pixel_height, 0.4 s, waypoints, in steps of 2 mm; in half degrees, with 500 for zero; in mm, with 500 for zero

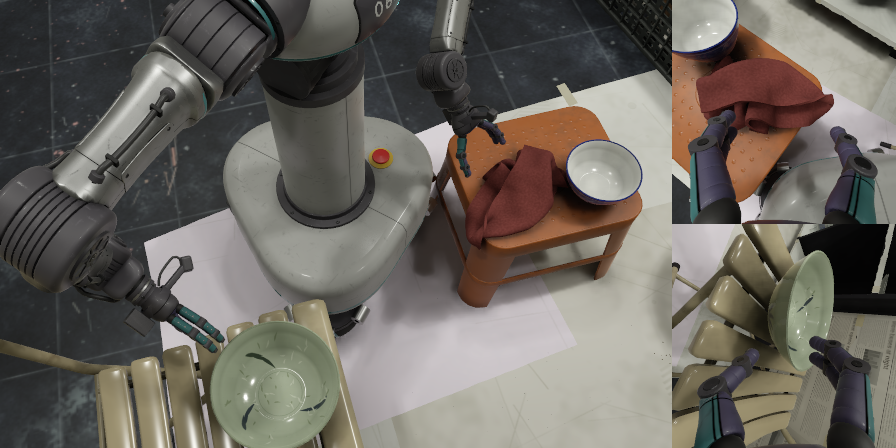R -202 773 246, 68 60 -42, 51 -80 -31, 41, tips 0 -27 96, 8 26 97, -8 26 97. L 212 919 617, 46 78 -43, -68 0 -73, 78, tips 0 45 96, 8 -44 97, -8 -44 97. Camera 1278, -4 88 47, 100 5 0

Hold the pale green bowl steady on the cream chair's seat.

R230360235500501500486t500508500i500492500m500492500 L482154179500500500501t500500501i500500500m500500500
